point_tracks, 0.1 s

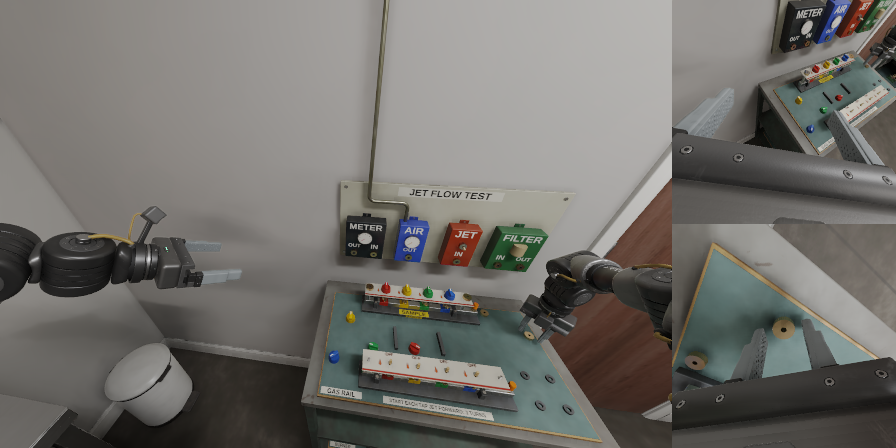R 623 347 714, 0 84 54, 64 42 -64, 41. L -245 78 490, 65 9 75, 67 40 -63, 110. Base. Camera 720, 0 -84 -55
0: (550.2, 308.0, 0.649)
1: (519.3, 325.0, 0.734)
2: (542.3, 339.1, 0.694)
10: (153.7, 260.5, 0.399)
11: (234.4, 274.8, 0.449)
12: (213.3, 245.0, 0.530)
base: (0.000, 0.000, 0.000)

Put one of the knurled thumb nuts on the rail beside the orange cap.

0: (548.8, 309.8, 0.653)
1: (518.1, 326.4, 0.738)
2: (541.0, 340.5, 0.699)
10: (153.6, 260.5, 0.399)
11: (234.4, 274.8, 0.448)
12: (213.3, 245.0, 0.530)
